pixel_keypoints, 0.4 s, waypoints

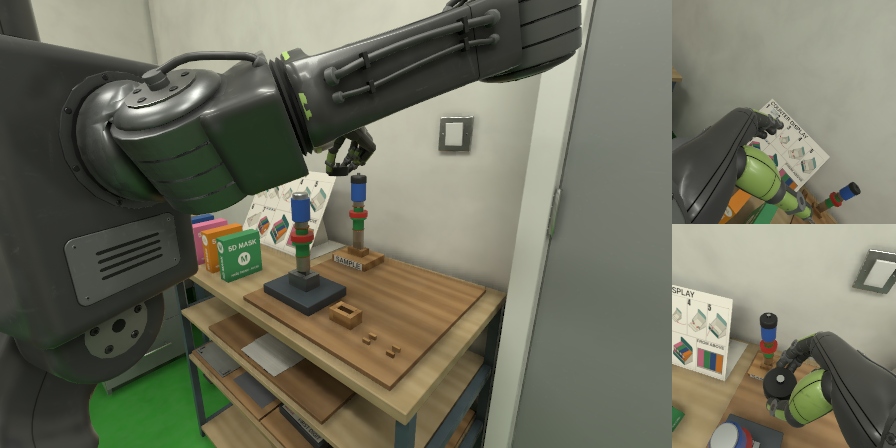R 6 -131 737, -35 72 59, 70 -22 68, 39, tips 15 20 124, 23 74 125, 6 74 125, -10 43 56, -22 42 51. L -445 -242 808, 96 18 24, 17 31 -94, 96, tips 15 12 123, 21 -106 124, 4 -106 125, -13 -107 122, -28 -104 102. Base. Camera 1213, -1 -96 -29

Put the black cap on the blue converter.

R482354484458428492472424479t501518496i499491498m500491498r500500500l500500500 L270337501
